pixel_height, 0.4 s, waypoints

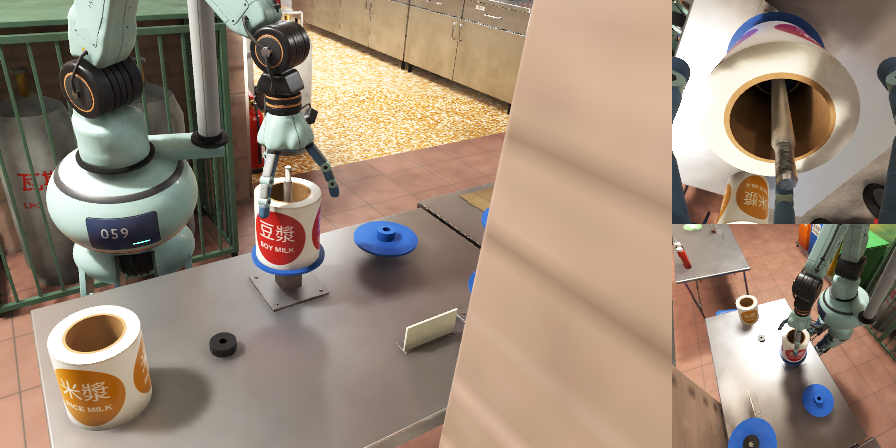R -65 447 868, 5 100 -3, 55 -6 -83, 142, tips 0 -81 147, 70 41 147, -71 41 147. Camera 659, 2 51 86, 100 -4 0

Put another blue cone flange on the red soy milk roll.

R307156270503502488489t500510500i491495500m508495500
